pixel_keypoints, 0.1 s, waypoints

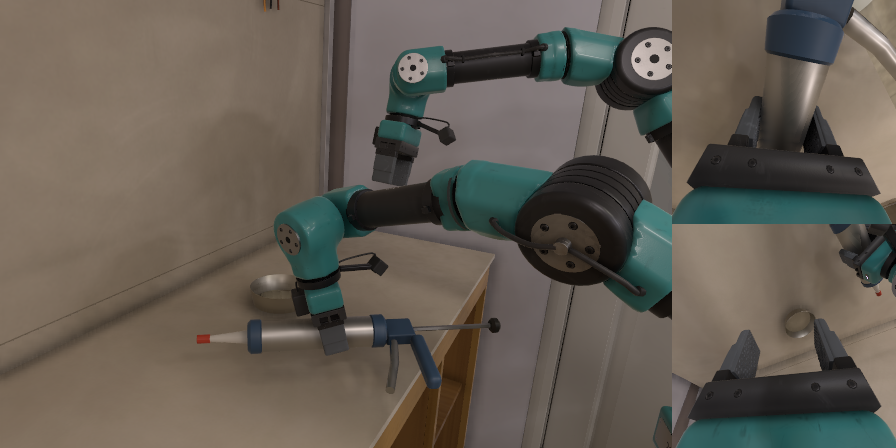R 106 -89 976, -20 97 10, -48 -1 -88, 68. L -5 183 821, 20 92 32, 15 30 -94, 49. Camera 480, 4 -95 -30

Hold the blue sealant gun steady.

R548385501537479480516464490 L486567485499686479505657470
